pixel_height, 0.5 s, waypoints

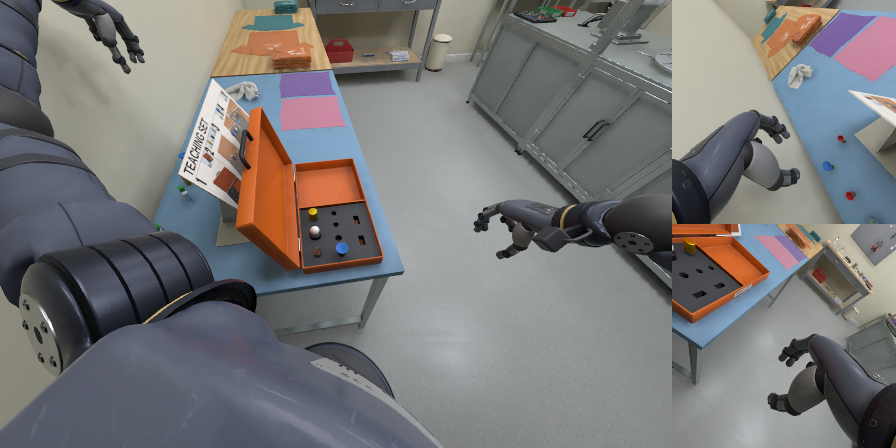R 336 411 253, -1 100 0, -22 0 97, 52, tips 15 13 124, 24 81 125, 6 80 126, -10 40 66, -22 39 59. L -505 215 645, -8 100 -2, 13 -1 -99, 48, tips 15 -15 125, 24 -78 126, 6 -78 125, -10 -40 66, -21 -39 60. Base. Head 32 54. Camera 554, 0 81 58, 100 0 0

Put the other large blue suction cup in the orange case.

R491238143500500500501t500500500i500500500m500500500r500500500l500500500 L145097247500496501499t500499500i500500500m500500500r500500500l500500499 B500500500 E499500
